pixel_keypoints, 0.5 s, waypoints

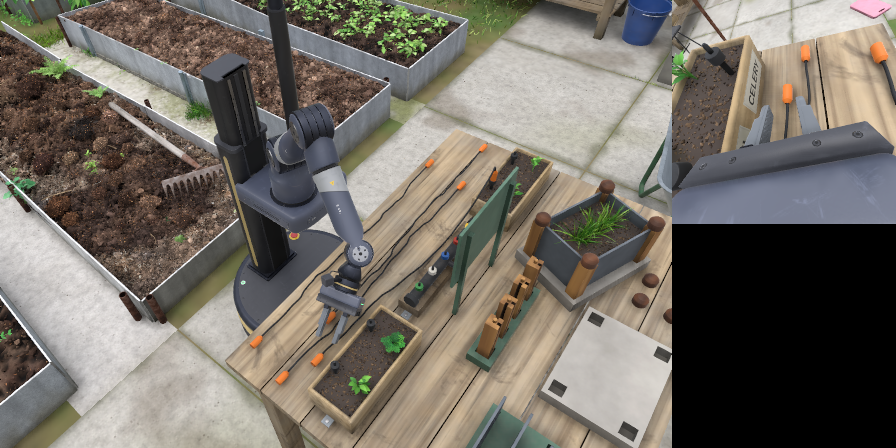R -21 282 1307, -35 94 -2, -88 -32 36, 36. Base. Camera 1220, -6 -66 -75

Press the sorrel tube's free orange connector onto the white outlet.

R498619498493693498473681497
